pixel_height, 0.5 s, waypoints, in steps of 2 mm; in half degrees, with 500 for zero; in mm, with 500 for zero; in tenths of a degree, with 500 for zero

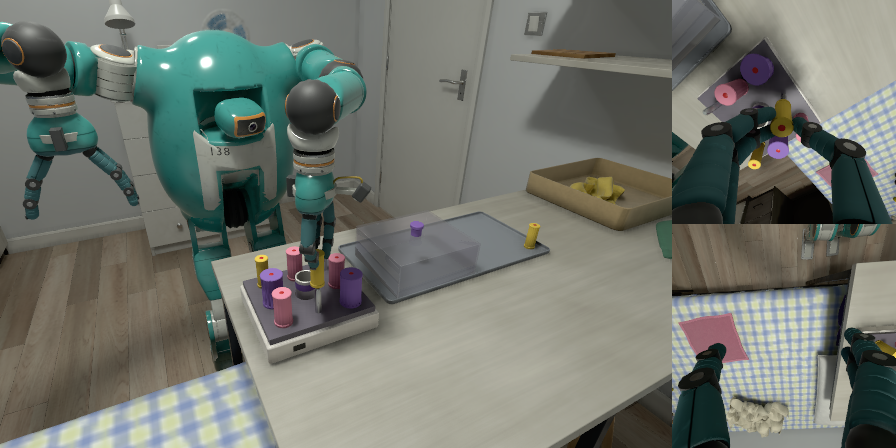R -421 276 601, 0 100 0, 91 0 42, 126, tips 0 -75 146, 12 74 147, -12 74 147. L -30 341 544, 0 100 0, -22 0 -97, 16, tips 0 16 145, 12 -17 146, -12 -16 147. Base. Camera 1310, 0 46 89, 100 0 0

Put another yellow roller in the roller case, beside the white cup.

R084201517 L315258480500500500485t500490496i500508497m500509497 B500500500
